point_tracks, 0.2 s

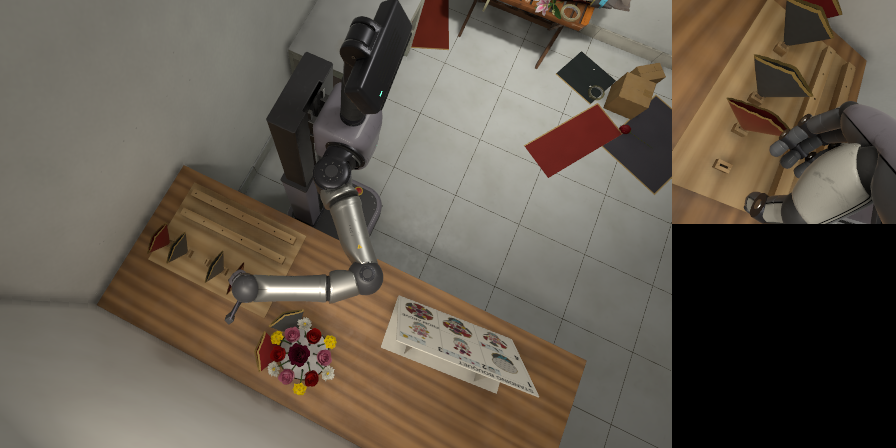R -261 196 1145, 19 48 86, -70 -55 46, 32, tips 13 16 104, 18 61 105, 4 61 105, -11 62 102. Base. Camera 1427, 1 -23 -97
0: (228.6, 275.1, 1.042)
1: (251.4, 295.6, 1.133)
2: (240.8, 284.4, 1.157)
3: (0.013, 0.016, 0.104)
4: (0.018, 0.061, 0.105)
5: (0.004, 0.061, 0.105)
6: (-0.011, 0.062, 0.102)
base: (0.000, 0.000, 0.000)

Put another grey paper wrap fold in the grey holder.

0: (210.4, 266.1, 1.048)
1: (234.0, 280.7, 1.152)
2: (221.1, 270.9, 1.167)
3: (0.013, 0.017, 0.104)
4: (0.018, 0.062, 0.105)
5: (0.004, 0.062, 0.105)
